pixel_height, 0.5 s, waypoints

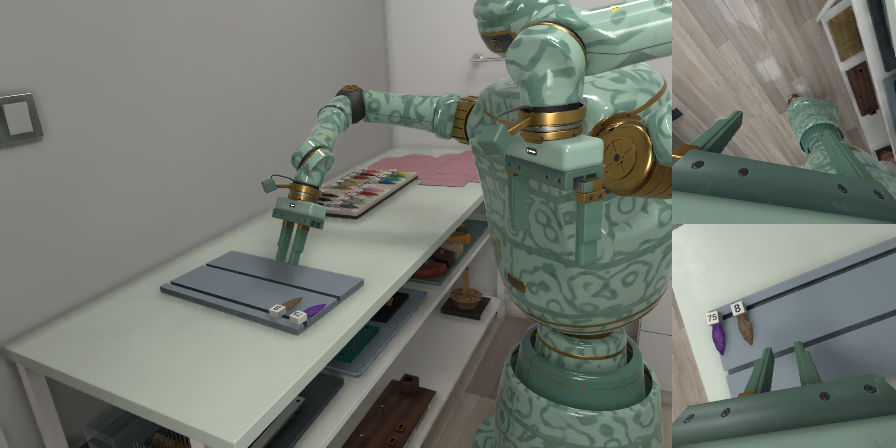R -141 411 987, -33 88 -34, -72 -1 69, 29. L 232 240 570, 4 100 1, -26 0 97, 110. Base. Camera 490, -3 33 94, 100 10 0

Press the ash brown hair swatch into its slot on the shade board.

R284276079500483500500 L549235250500500500500 B500500500
